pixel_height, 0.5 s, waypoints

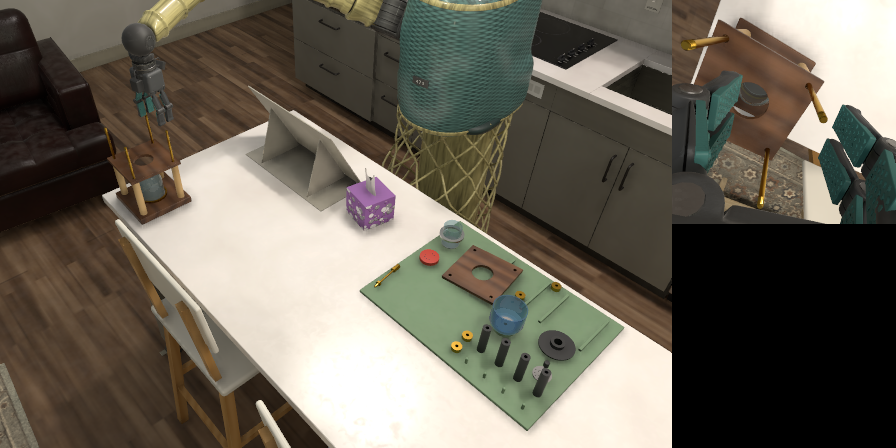R -529 931 1497, 0 100 -1, 81 0 -59, 73. Base. Camera 1250, 0 67 74, 100 -1 0

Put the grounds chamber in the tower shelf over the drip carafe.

R199130279500467499500 B500500500
